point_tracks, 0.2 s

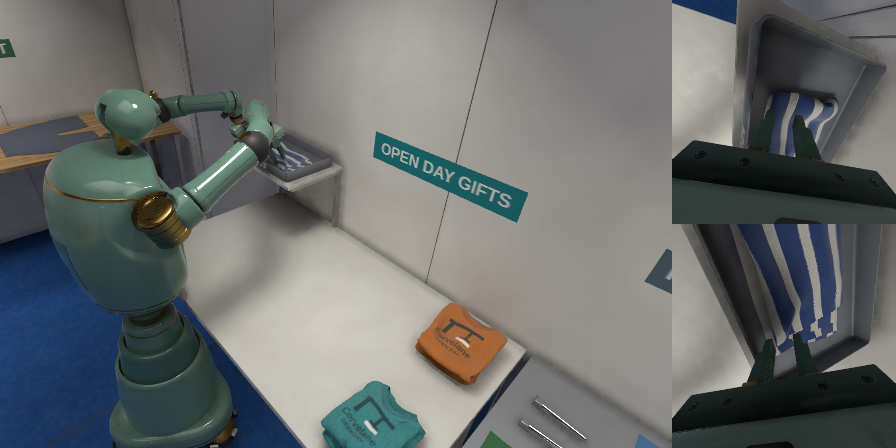R -219 -252 1483, 27 60 76, 69 -67 29, 26. L -334 -330 1583, 27 59 76, 68 -68 29, 26. Base. Camera 997, 5 -82 -56
0: (265.5, 133.0, 1.393)
1: (273.6, 160.9, 1.477)
2: (282.4, 153.6, 1.490)
10: (240.0, 119.1, 1.492)
11: (257.5, 138.9, 1.590)
12: (249.1, 145.9, 1.576)
base: (0.000, 0.000, 0.000)

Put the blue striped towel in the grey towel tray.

0: (265.4, 127.7, 1.382)
1: (273.6, 156.2, 1.466)
2: (282.4, 148.8, 1.480)
10: (239.6, 113.9, 1.480)
11: (257.2, 134.3, 1.578)
12: (248.8, 141.2, 1.565)
